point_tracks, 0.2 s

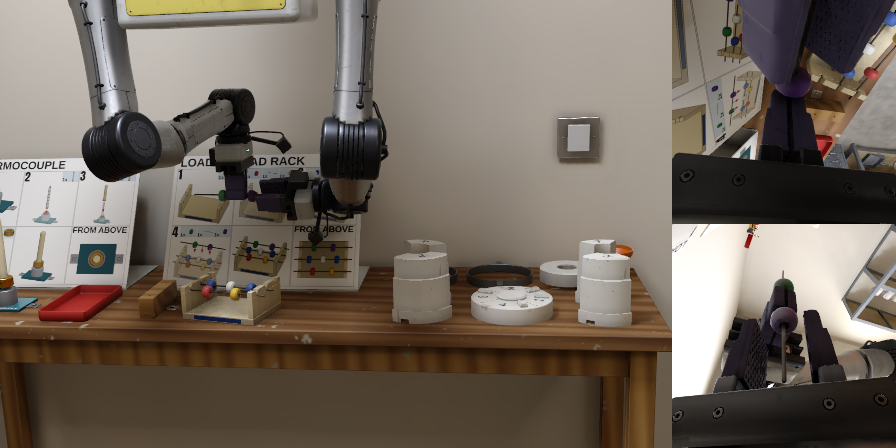R -143 -57 1774, -99 0 17, -12 67 -73, 34. L -199 -62 1783, 4 98 21, -17 21 -96, 2. Base. Camera 1379, -4 -98 -21
0: (322.7, 193.7, 1.753)
1: (266.2, 185.6, 1.793)
2: (261.2, 203.1, 1.754)
10: (232.1, 132.7, 1.758)
11: (234.5, 193.3, 1.773)
12: (237.4, 191.4, 1.794)
base: (0.000, 0.000, 0.000)

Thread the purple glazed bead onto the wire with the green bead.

0: (345.0, 192.3, 1.744)
1: (287.6, 185.7, 1.785)
2: (283.5, 203.5, 1.746)
10: (232.2, 132.7, 1.758)
11: (234.6, 193.2, 1.773)
12: (237.4, 191.4, 1.793)
